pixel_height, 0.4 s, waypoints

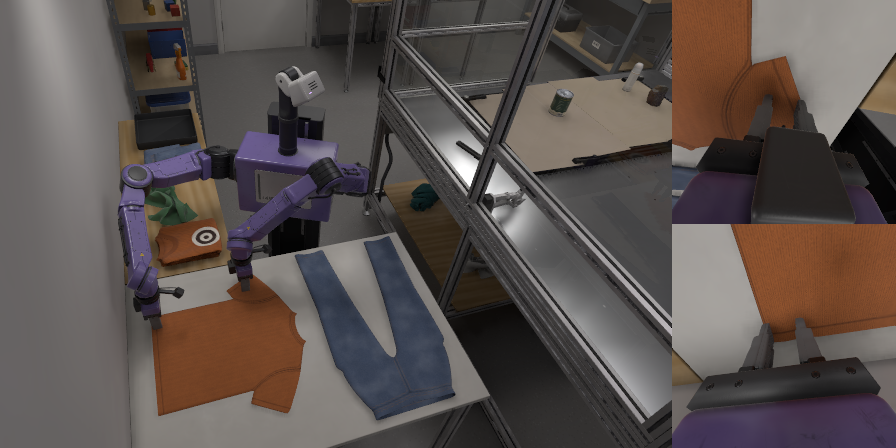R -465 1314 861, 0 100 0, 32 0 -95, 33. L -214 1314 1022, 0 100 0, -32 0 95, 33. Base. Camera 1329, 5 70 71, 100 -7 0

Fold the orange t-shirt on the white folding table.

R156320012500500500490 L243282012500500500490 B501500501
